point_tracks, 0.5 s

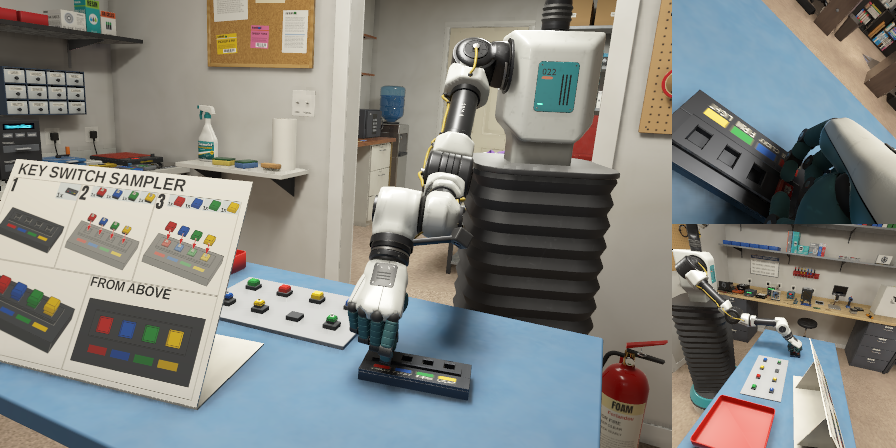R 72 194 759, -4 97 23, -29 21 -93, 5, tips 19 32 106, 20 58 107, 6 45 63, -10 43 56, -22 42 51. Base. Camera 1234, 4 -97 -23
0: (390.2, 278.6, 0.731)
1: (386.6, 353.5, 0.770)
2: (383.2, 361.2, 0.747)
3: (0.019, 0.032, 0.106)
4: (0.020, 0.058, 0.107)
5: (0.006, 0.045, 0.063)
6: (-0.010, 0.043, 0.056)
7: (-0.022, 0.042, 0.051)
base: (0.000, 0.000, 0.000)

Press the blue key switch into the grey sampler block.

0: (389.1, 267.6, 0.729)
1: (386.2, 341.2, 0.775)
2: (381.0, 352.5, 0.740)
3: (0.017, 0.024, 0.106)
4: (0.017, 0.070, 0.107)
5: (0.006, 0.044, 0.073)
6: (-0.010, 0.041, 0.062)
7: (-0.021, 0.039, 0.058)
